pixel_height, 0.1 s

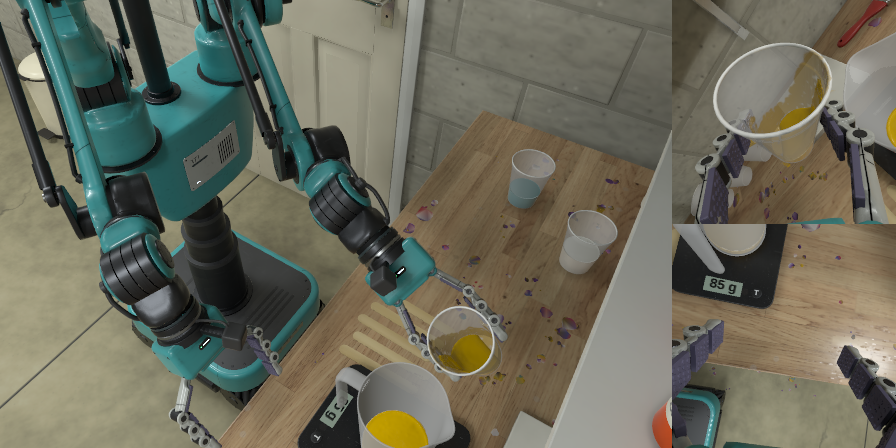R -124 722 314, 42 87 -28, -56 1 -83, 116. L 175 633 355, 67 42 -61, -73 54 -42, 66. Camera 844, 0 74 67, 100 0 0

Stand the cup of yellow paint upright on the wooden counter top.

R246407121 L478334208487500523498
